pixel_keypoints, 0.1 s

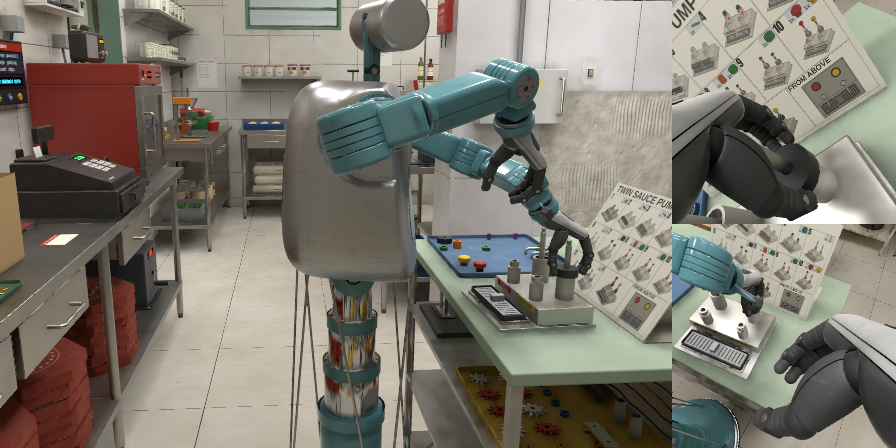R 302 -63 1110, -36 71 61, 93 29 21, 40, tips 15 19 125, 21 74 125, 4 74 125. L 518 101 1357, 1 98 20, -97 5 -22, 51, tips 15 -13 125, 24 -80 125, 6 -79 125. Base. Camera 529, 0 -97 -23

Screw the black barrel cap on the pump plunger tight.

R700369500650441500676454499t500500500i500499500m500500499 L732488499718569495738563506t500500499i500505500m500505500 B500500500
